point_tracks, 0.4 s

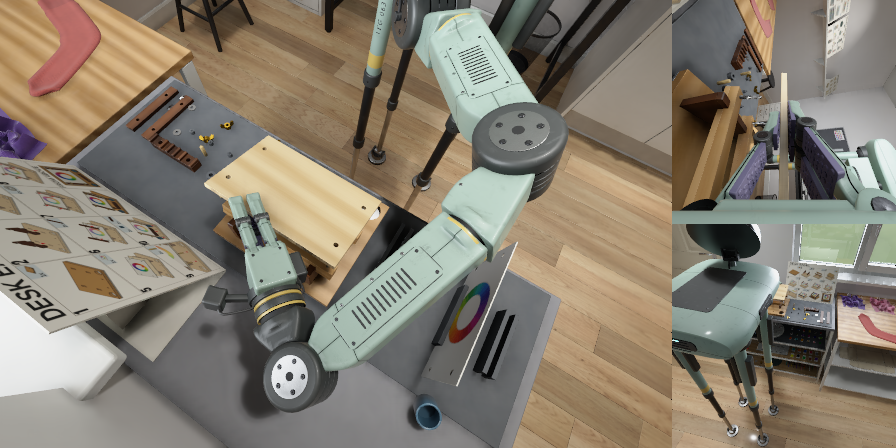R -135 -23 463, -40 -79 47, 19 -57 -80, 7. Base. Camera 1375, 5 -38 -92
0: (269.3, 277.2, 0.407)
1: (246.3, 213.2, 0.474)
2: (245.5, 202.3, 0.452)
base: (0.000, 0.000, 0.000)

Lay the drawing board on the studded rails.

0: (268.9, 286.8, 0.435)
1: (247.2, 224.0, 0.499)
2: (246.6, 216.7, 0.483)
